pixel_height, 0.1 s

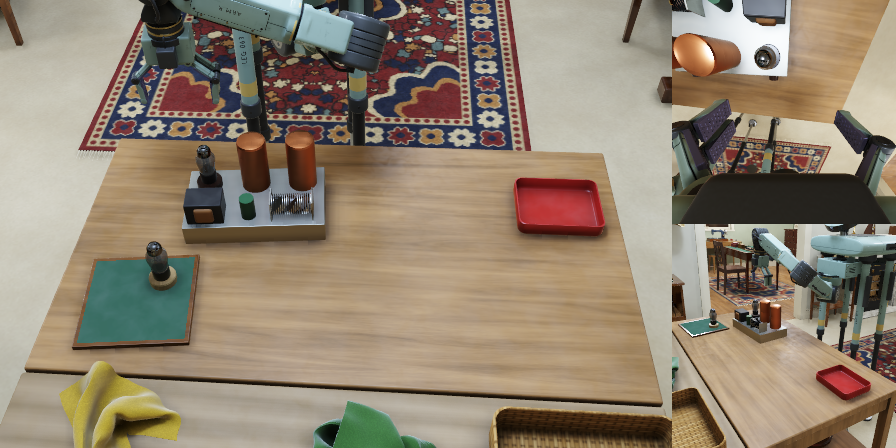R -315 866 1147, 0 100 0, -100 0 -6, 120. Base. Camera 1081, -2 73 69, 100 3 0

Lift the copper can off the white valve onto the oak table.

R184100213500500500460 B500500500
